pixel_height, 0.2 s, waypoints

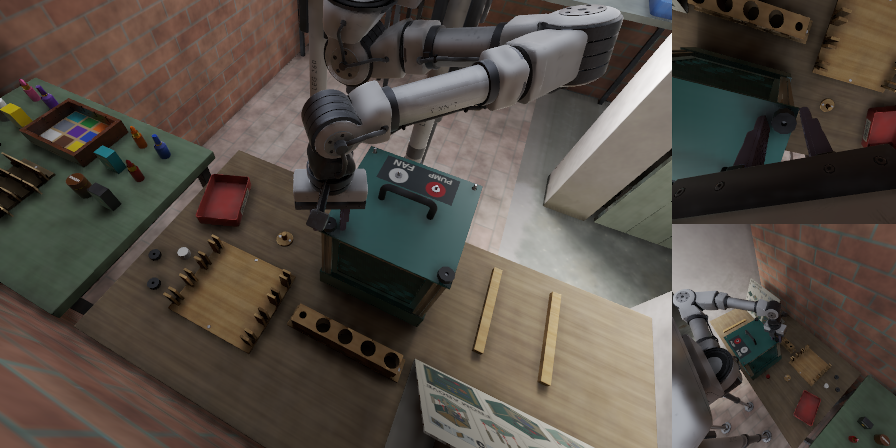R 3 498 326, 0 100 0, -100 0 -3, 38. Base. Camera 748, 3 84 54, 100 -3 0

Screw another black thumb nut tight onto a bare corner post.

R328222250500445500500 B500500500
